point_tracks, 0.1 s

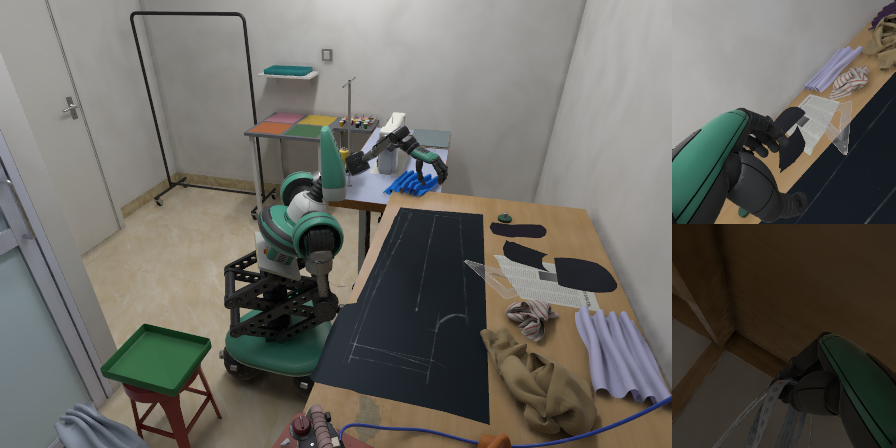R 506 305 1617, 94 33 12, 35 -79 -50, 0, tips 13 48 124, 21 52 126, 3 46 125, -12 47 121, -28 49 109. L 365 -163 1575, 27 92 29, -74 1 68, 57, tips 15 -10 124, 21 -82 126, 4 -83 125, -13 -83 121, -28 -85 109. Base. Camera 1731, -1 -86 -51
0: (436.7, 291.4, 1.602)
1: (463.2, 302.8, 1.622)
2: (465.8, 299.2, 1.612)
3: (0.013, 0.048, 0.124)
4: (0.021, 0.052, 0.126)
5: (0.003, 0.046, 0.125)
6: (-0.012, 0.047, 0.121)
7: (-0.028, 0.049, 0.109)
10: (424.2, 149.8, 1.541)
11: (421.9, 181.1, 1.602)
12: (440.0, 179.5, 1.549)
13: (0.015, -0.010, 0.124)
14: (0.021, -0.082, 0.126)
15: (0.004, -0.083, 0.125)
16: (-0.013, -0.083, 0.121)
17: (-0.028, -0.085, 0.109)
base: (0.000, 0.000, 0.000)

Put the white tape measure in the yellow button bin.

0: (437.3, 292.6, 1.607)
1: (462.4, 305.4, 1.630)
2: (465.3, 302.0, 1.620)
3: (0.018, 0.075, 0.111)
4: (0.019, 0.032, 0.117)
5: (0.005, 0.038, 0.121)
6: (-0.012, 0.048, 0.121)
7: (-0.027, 0.049, 0.109)
10: (424.1, 149.8, 1.541)
11: (421.9, 181.1, 1.601)
12: (440.0, 179.5, 1.549)
13: (0.015, -0.011, 0.124)
14: (0.022, -0.083, 0.125)
16: (-0.012, -0.083, 0.121)
